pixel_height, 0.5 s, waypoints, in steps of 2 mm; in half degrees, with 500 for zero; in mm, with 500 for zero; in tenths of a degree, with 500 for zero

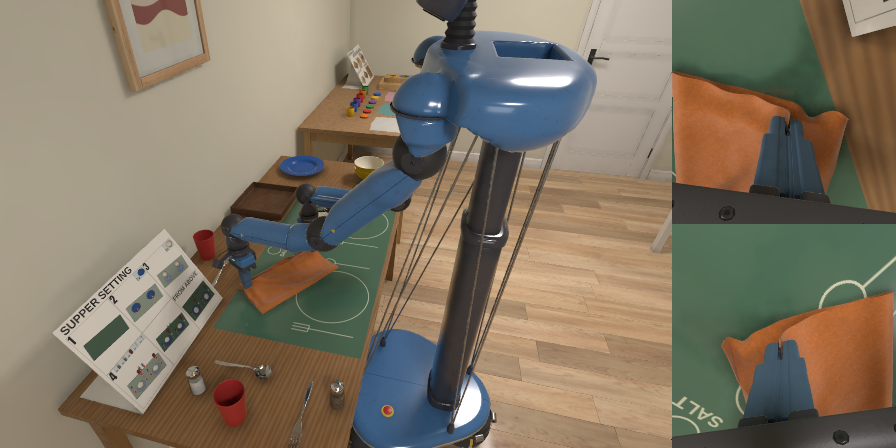R -91 914 1187, 8 99 -8, 68 -11 -73, 2. L -305 914 991, 7 99 -8, -67 11 73, 2. Base. Camera 1719, 0 56 83, 100 1 0

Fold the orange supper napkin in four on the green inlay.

R310248393498501497498 L245284393498500498498 B500500500
